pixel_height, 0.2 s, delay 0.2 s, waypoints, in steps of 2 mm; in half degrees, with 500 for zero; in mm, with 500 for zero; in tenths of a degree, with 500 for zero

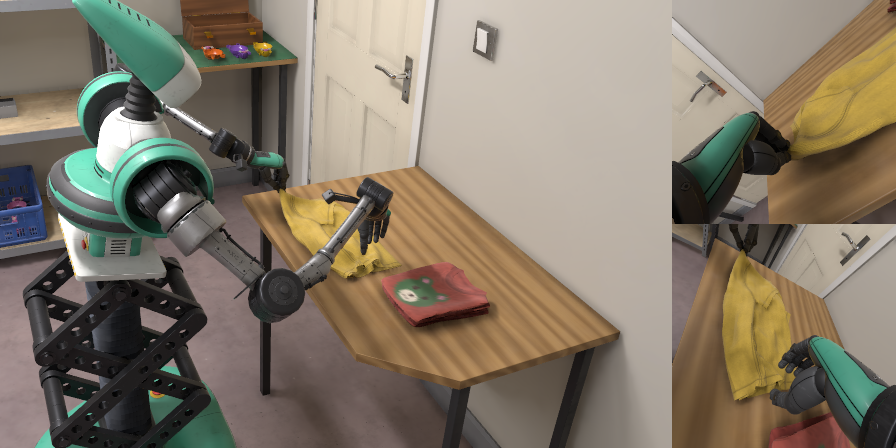R 120 953 1518, 1 100 0, 8 0 100, 34, tips 15 22 124, 21 71 125, 4 71 125, -12 72 122, -27 74 109. L -105 986 1840, 28 95 12, -90 30 -33, 0, tips 13 -45 123, 22 -52 126, 3 -45 123, -13 -47 122, -28 -49 110. Base. Camera 1799, 3 51 86, 100 -5 0

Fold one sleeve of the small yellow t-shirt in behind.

R361242422500527500485t500512498i500493500m500495500r500495500l500494500 L279188407501500499500t508461474i496528486m502509495r500500500l500500500 B500500500
